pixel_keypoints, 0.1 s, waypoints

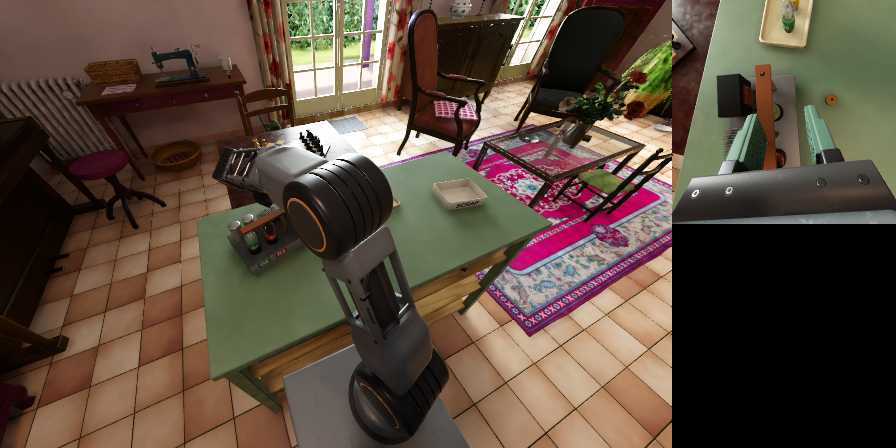R -128 -75 683, 47 22 86, 70 49 -51, 44. Base. Camera 652, 0 -69 -72

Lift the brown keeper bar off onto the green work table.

R408442522438449515449465516 B500500500
